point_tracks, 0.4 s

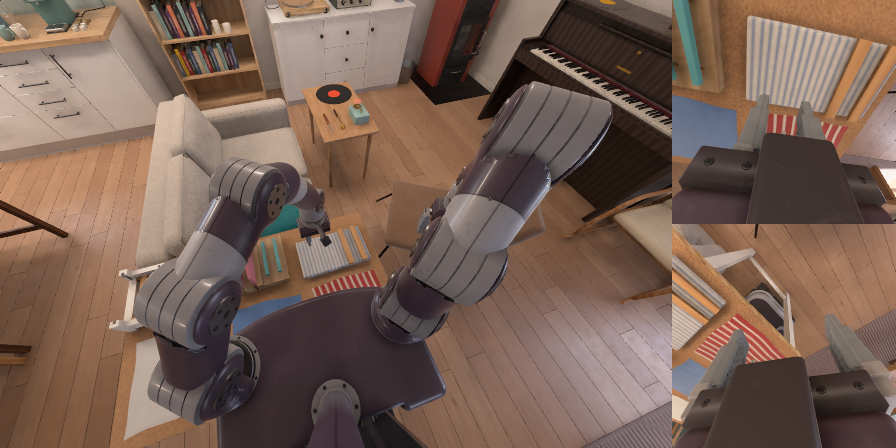R 309 20 700, 0 53 85, 98 16 -10, 94. L -71 54 798, -1 54 84, 95 -25 17, 36. Base. Camera 859, 0 -52 -85
0: (454.2, 206.4, 0.598)
1: (417.7, 226.5, 0.706)
2: (456.0, 232.7, 0.695)
10: (312.1, 219.5, 0.697)
11: (322.4, 236.5, 0.803)
12: (306.7, 240.7, 0.793)
base: (0.000, 0.000, 0.000)

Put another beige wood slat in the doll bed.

0: (454.3, 206.4, 0.598)
1: (417.7, 226.5, 0.706)
2: (456.0, 232.7, 0.695)
10: (341.5, 217.3, 0.731)
11: (347.9, 233.6, 0.837)
12: (333.2, 237.7, 0.828)
